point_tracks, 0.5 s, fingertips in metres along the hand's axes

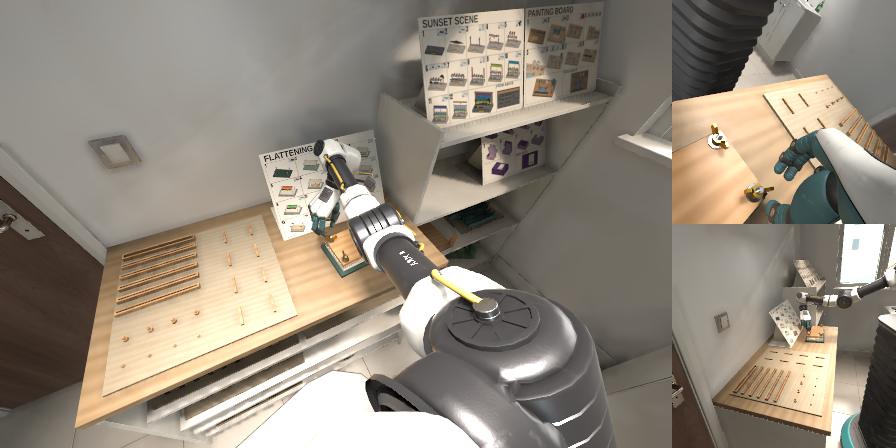R -27 13 816, 1 69 72, -64 56 -53, 29, tips 15 25 125, 24 68 125, 7 69 125, -10 40 66, -22 39 59. Base. Head -40 46. Camera 707, 0 -69 -73
0: (325.2, 198.2, 0.730)
1: (331.5, 222.7, 0.829)
2: (321.4, 231.5, 0.803)
3 thumb: (0.015, 0.025, 0.125)
4 index: (0.024, 0.068, 0.125)
5 middle: (0.007, 0.069, 0.125)
6 ring: (-0.010, 0.040, 0.066)
7 little: (-0.022, 0.039, 0.059)
base: (0.000, 0.000, 0.000)
head: (-0.698, 0.804)

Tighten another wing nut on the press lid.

0: (325.5, 198.4, 0.728)
1: (331.7, 223.0, 0.827)
2: (321.7, 231.7, 0.802)
3 thumb: (0.015, 0.025, 0.124)
6 ring: (-0.010, 0.040, 0.065)
base: (0.000, 0.000, -0.001)
